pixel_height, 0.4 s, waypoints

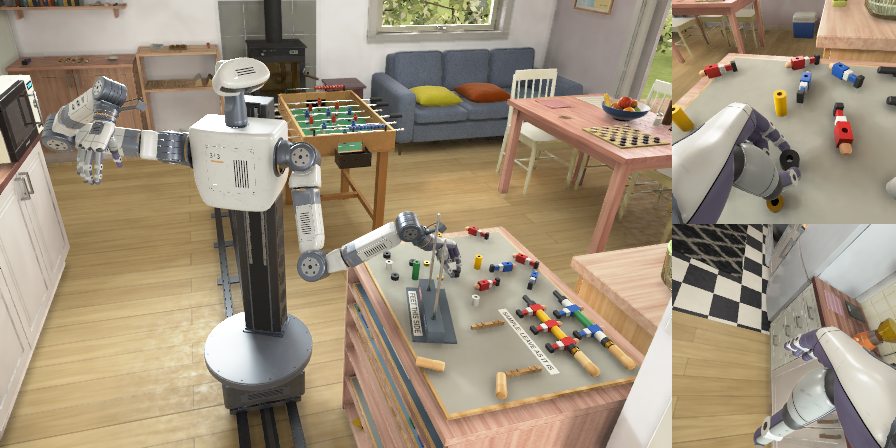R -630 576 1295, 0 100 0, -18 0 -98, 96, tips 15 -12 123, 21 106 124, 4 106 125, -13 107 122, -28 104 102. L 389 893 1292, 40 84 -36, -70 3 -72, 11, tips 15 -28 124, 15 -64 125, 6 -44 66, -10 -41 59, -22 -40 54. Base. Camera 932, 1 49 87, 100 -2 0

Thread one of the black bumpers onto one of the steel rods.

R107171355 L442252111507502487489t500496499i500504499m500500501r500499501l500500500 B500500500
